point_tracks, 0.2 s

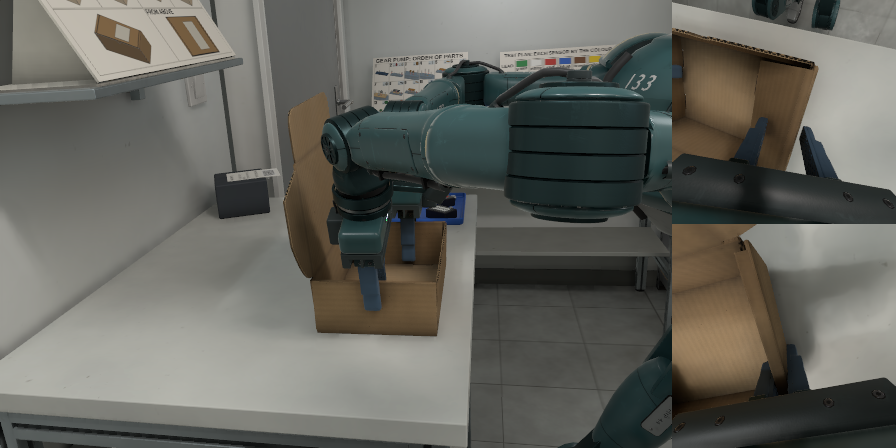R 117 44 1008, 6 95 31, 21 -31 93, 9. L 49 80 797, 13 83 55, -18 56 -81, 42. Base. Camera 387, -8 -95 -31
0: (406.2, 177.6, 0.971)
1: (407.2, 253.6, 0.995)
2: (409.1, 247.2, 1.022)
10: (363.9, 206.7, 0.731)
11: (370.8, 302.6, 0.772)
12: (377.0, 270.9, 0.822)
base: (0.000, 0.000, 0.000)

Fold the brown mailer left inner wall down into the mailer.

0: (406.2, 180.1, 0.972)
1: (407.7, 255.6, 0.997)
2: (409.2, 250.1, 1.020)
10: (367.5, 212.4, 0.759)
11: (371.3, 312.0, 0.777)
12: (378.1, 287.8, 0.832)
